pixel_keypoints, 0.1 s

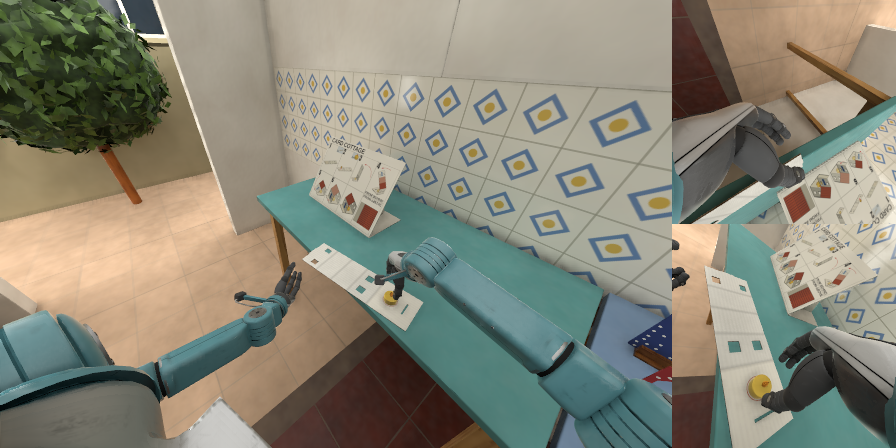R 155 161 601, 0 80 60, 3 -60 80, 54, tips 15 12 125, 21 81 126, 4 81 126. L -134 153 726, 26 -76 59, -7 -63 -78, 48, tips 15 -15 124, 23 -78 126, 6 -78 125. Base. Head 31 37. Camera 1409, 0 -80 -60

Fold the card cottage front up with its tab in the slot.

R564538498560606492554570503t500500500i500500500m500500500 L443623500456560495460577505t500501500m500500500 B500500500
